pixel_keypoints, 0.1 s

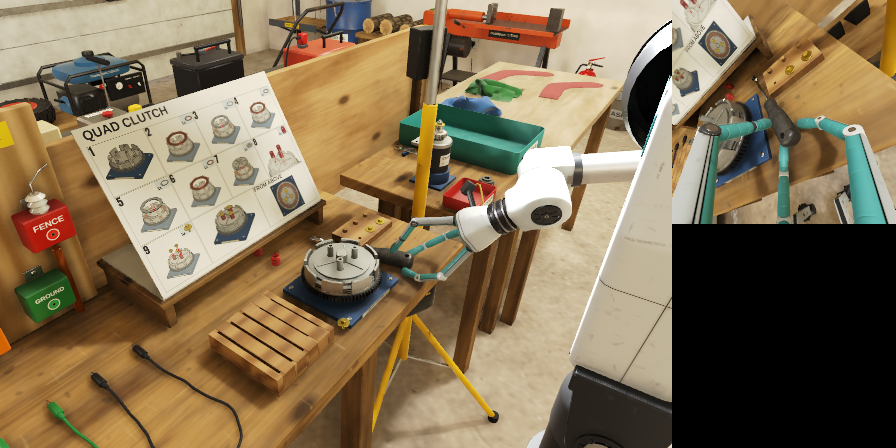R 137 69 963, -71 38 60, 66 65 38, 42, tips 0 -28 199, 25 15 199, -22 13 198. Base. Camera 591, 0 -84 -54

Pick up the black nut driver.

R616517501555534500577565502t500498500i501501500m495504501 B500500500
